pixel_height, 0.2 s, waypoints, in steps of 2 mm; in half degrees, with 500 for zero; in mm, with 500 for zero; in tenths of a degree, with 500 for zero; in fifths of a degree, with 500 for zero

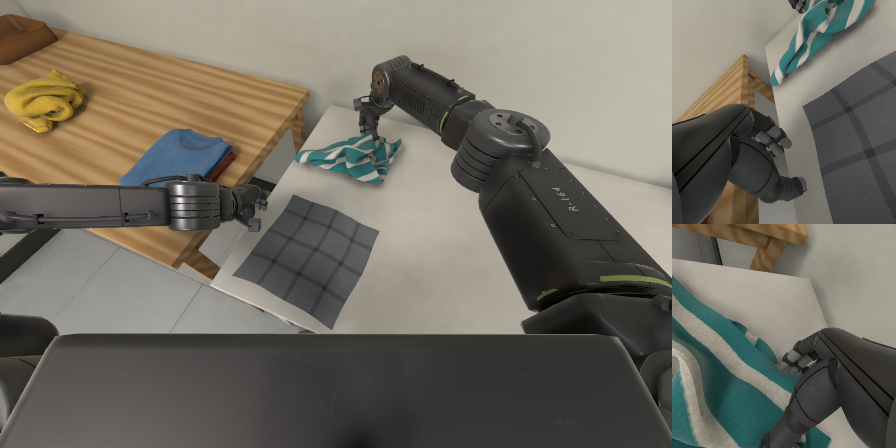R 94 478 570, 6 97 -24, -28 25 93, 73, tips 7 -23 97, 17 63 105, 3 63 105, -11 63 102, -23 65 91. L -178 462 287, 0 100 0, -17 0 -98, 34, tips 12 -16 105, 18 -63 105, 3 -63 105, -11 -63 102, -23 -64 92. Base. Head 0 60. Camera 1294, 0 87 50, 100 0 0

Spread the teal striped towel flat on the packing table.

R366136408493508497499t500497498i500500500m500500500r500499500l500499500 L258214416500498500500t500500500i500500500m500500500r500500500l500500500 B500500500 E496498
